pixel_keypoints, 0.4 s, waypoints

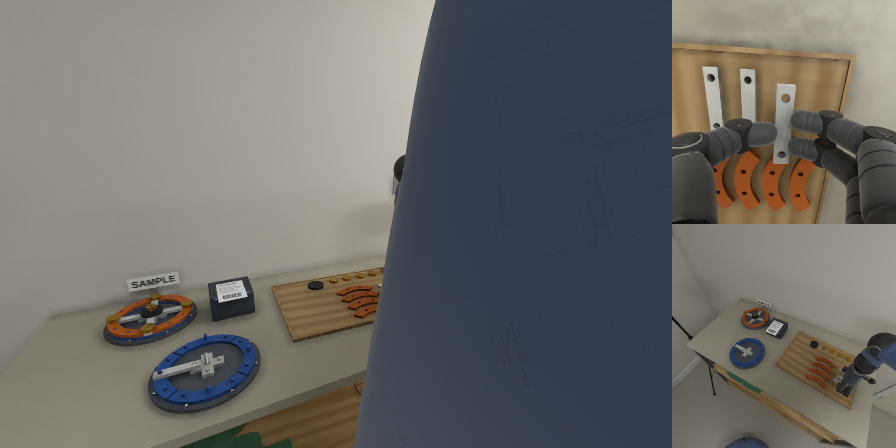R 214 189 956, 1 97 26, 37 24 -90, 11, tips 0 -18 158, 15 15 160, -15 15 160. Base. Camera 491, -1 -97 -26

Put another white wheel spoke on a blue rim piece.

R541534431538588430541592439t500507497i500495498m500494498 B500500500
